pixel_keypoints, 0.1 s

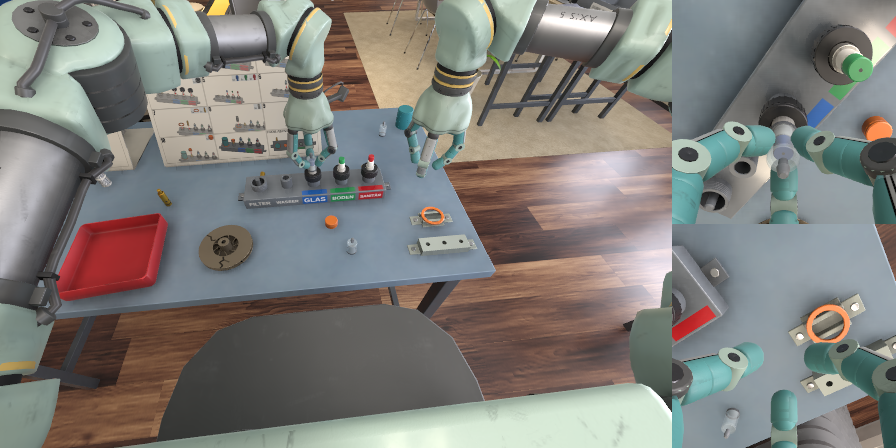R 175 -119 538, 0 61 79, 57 65 -50, 30, tips 0 -23 147, 20 12 146, -20 11 147. L -53 -141 597, 0 61 79, 96 23 -18, 13, tips 0 14 146, 12 -8 146, -13 -8 145. Base. Head -6 52. Camera 488, 0 -61 -79

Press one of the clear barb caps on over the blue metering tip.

R607322499i499499500m500500500 L472335522484413517467407519t500478486i470516477m529517477 B500500500 E501500
